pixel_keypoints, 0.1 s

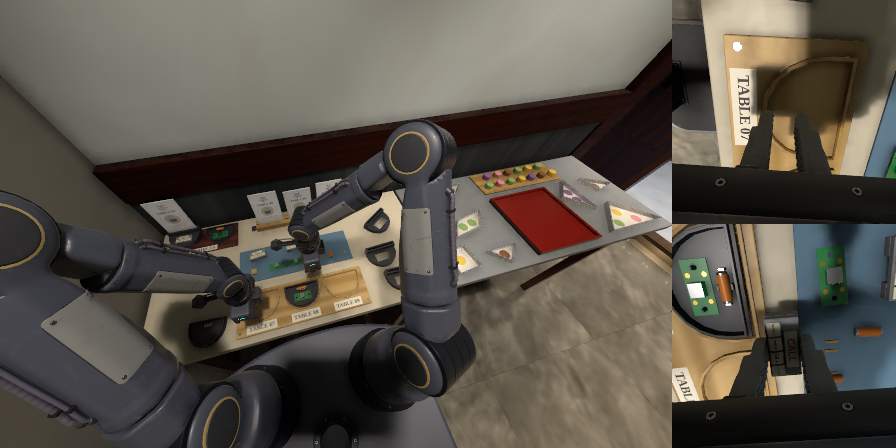R -79 133 736, 0 60 80, -25 -77 58, 27. L -240 249 658, 0 60 80, -22 -78 59, 18. Base. Camera 727, 0 -60 -80

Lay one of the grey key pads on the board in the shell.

R465553456469588464468571458 L378616474397626478396646477 B500500500
